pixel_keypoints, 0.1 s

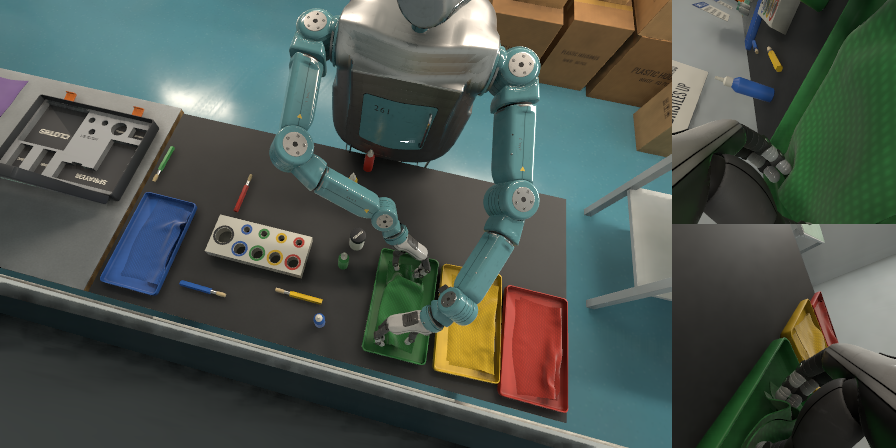R 207 132 1013, -10 73 68, 96 24 -12, 43, tips 14 18 124, 21 76 125, 5 75 125. L 160 313 937, -8 73 67, 100 9 2, 54, tips 15 -13 125, 21 -81 125, 4 -83 125. Base. Camera 1003, 2 -38 -92

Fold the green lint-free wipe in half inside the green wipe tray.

R580523501560563500578570501t501500500i500500500m500501500 L567634502569673502546669502t501494499i500506500m500506500 B500500500
